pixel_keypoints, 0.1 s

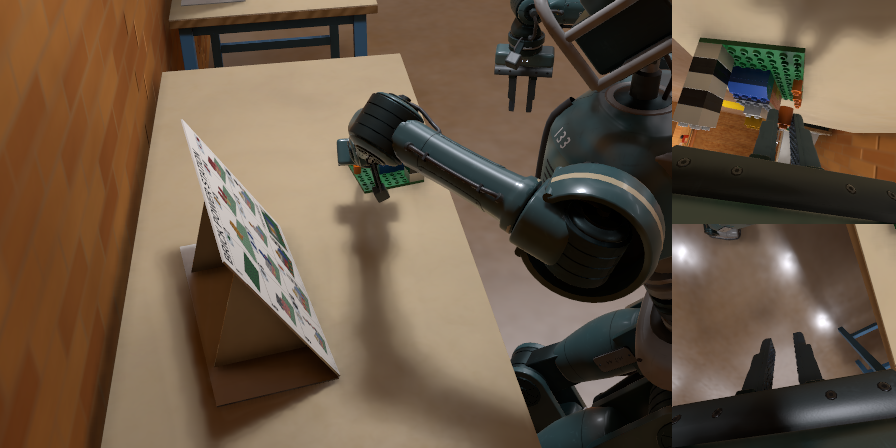R 372 -241 1785, 4 82 57, -98 -9 20, 23. L 59 -136 1741, 1 0 100, -100 6 1, 15. Base. Camera 977, -4 -82 -58

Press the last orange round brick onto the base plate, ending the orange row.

R687238500 L530410511522417511536416511
